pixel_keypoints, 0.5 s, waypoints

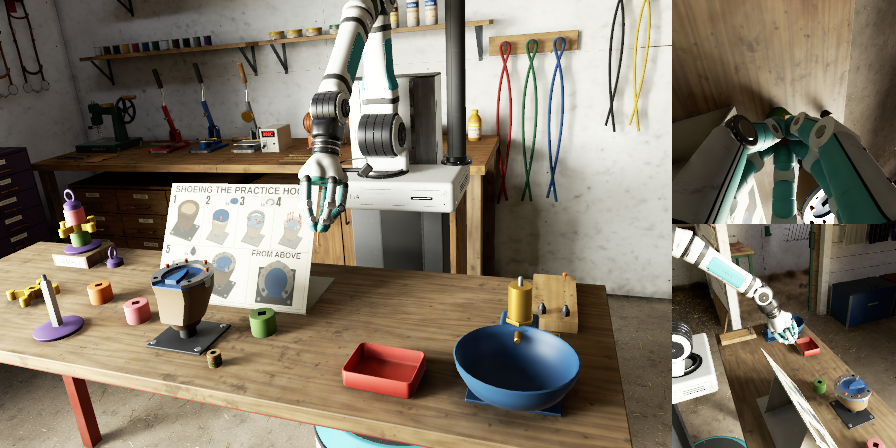R -35 2 1127, -9 99 -10, -98 -10 -16, 4, tips 0 -10 147, 9 -3 148, 6 8 148, -6 9 147, -10 -3 147. Base. Camera 596, -9 -94 -33

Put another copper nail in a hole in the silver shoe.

R393409493390493510382491516t500510495i490503494m491488491r507491493l513505492 B500500500
